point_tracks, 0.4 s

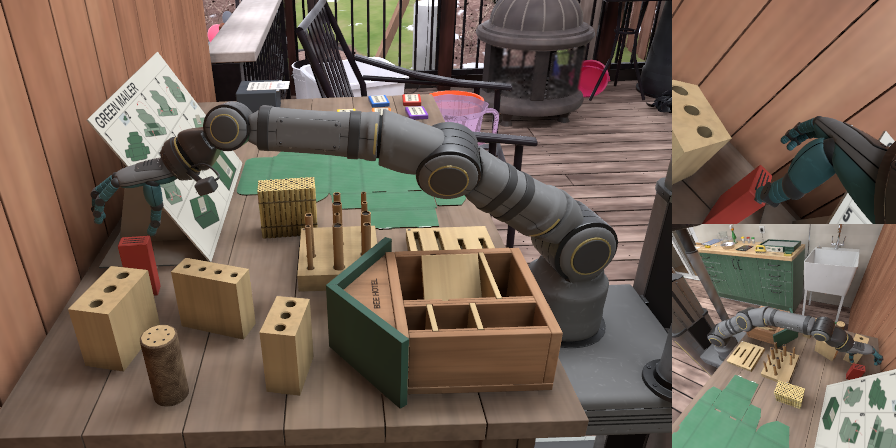R -311 -3 901, -34 84 43, -94 -26 -24, 63, tips 12 1 105, 18 77 105, 4 76 105. Base. Camera 1400, -3 -87 -49
0: (141.6, 149.4, 0.850)
1: (153.1, 228.4, 0.911)
2: (96.4, 213.9, 0.892)
3: (0.012, 0.001, 0.105)
4: (0.018, 0.077, 0.105)
5: (0.004, 0.076, 0.105)
base: (0.000, 0.000, 0.000)

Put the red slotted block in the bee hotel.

0: (142.7, 149.0, 0.855)
1: (154.1, 227.6, 0.916)
2: (97.7, 213.1, 0.897)
3: (0.012, 0.002, 0.105)
5: (0.004, 0.077, 0.105)
